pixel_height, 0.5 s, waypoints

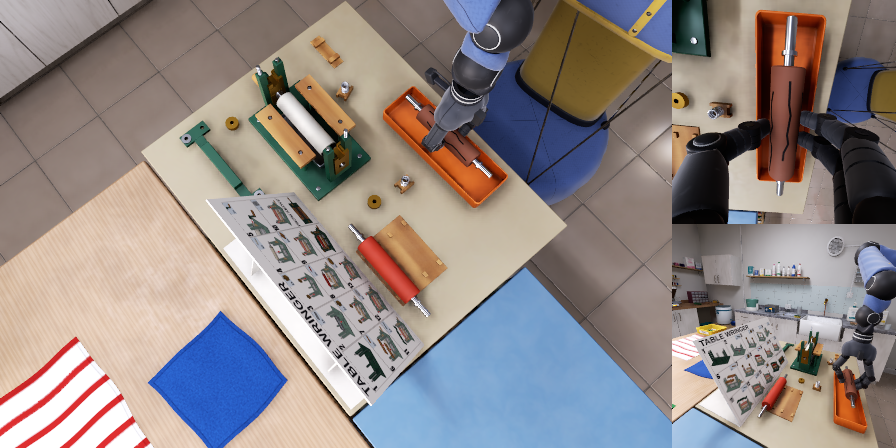R 200 1021 455, 0 100 0, 74 0 67, 33, tips 0 -28 176, 15 28 178, -15 28 178. Base. Camera 1107, -3 97 25, 100 3 0

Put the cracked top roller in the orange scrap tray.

R446136068500500500485t500527489i500477492m500478493 B500500500
